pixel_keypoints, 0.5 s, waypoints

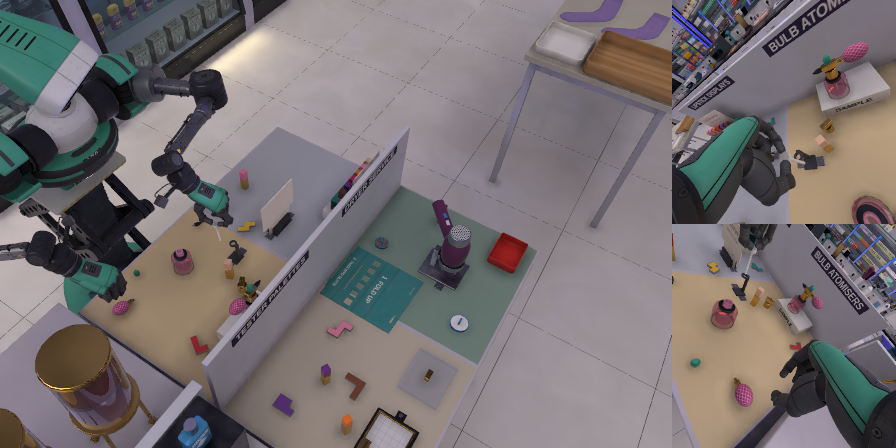R -562 170 1468, -4 62 78, 100 6 0, 11, tips 15 28 125, 15 66 125, 6 43 74, -10 41 66, -21 39 59. L -322 2 1574, -3 63 78, -98 -17 11, 4, tips 18 -33 106, 19 -60 108, 7 -45 63, -10 -43 55, -22 -41 51. Base. Camera 1397, 3 -63 -78

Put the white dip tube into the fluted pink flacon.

R264559500273599500282600500t500500500i500499500m500500500r500500500l500500500 L345465494351507495355511492t500495497i502509495m500500500r500501500l500500500 B500500500
